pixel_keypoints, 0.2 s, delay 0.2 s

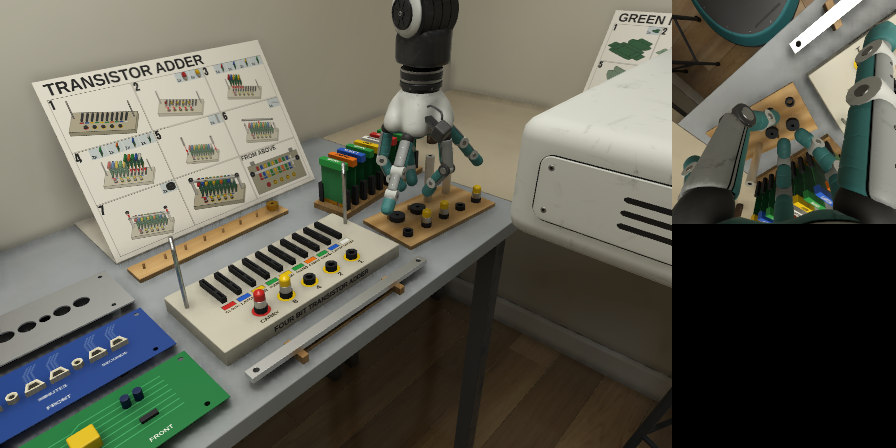R 126 -64 782, 3 87 50, -69 -34 64, 28, tips 0 -22 147, 111 -36 131, 13 18 146, -13 18 147, -112 -37 129. Base. Camera 441, -4 -86 -50

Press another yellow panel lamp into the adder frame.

R594358552604469548578455549i503499497m500501500r500500500l500500500 B500500500
